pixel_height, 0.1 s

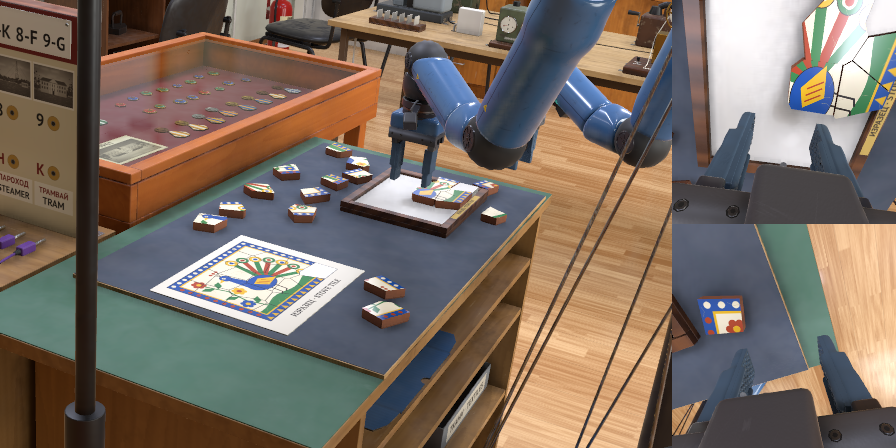R 444 612 1984, 0 100 0, 57 0 82, 61. L 207 612 1808, 0 100 0, 89 0 -45, 53. Base. Camera 687, 4 37 93, 99 -10 0

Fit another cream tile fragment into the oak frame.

R517158075500500500500 L384177076500526500515 B500500500
